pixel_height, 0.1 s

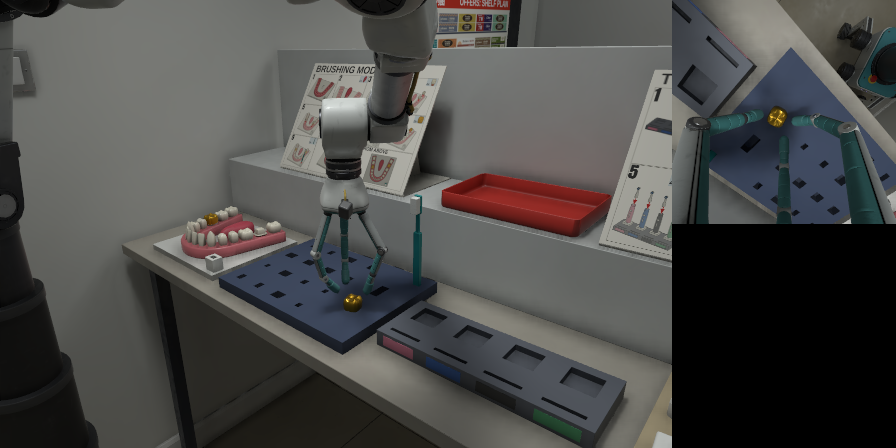R 6 419 796, 0 100 0, -87 0 49, 41, tips 0 -41 200, 17 10 200, -17 10 199. Base. Camera 466, -1 36 93, 100 3 0

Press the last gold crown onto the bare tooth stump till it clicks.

R345283046500500500499t500500500i499500500m500500500 B500500500
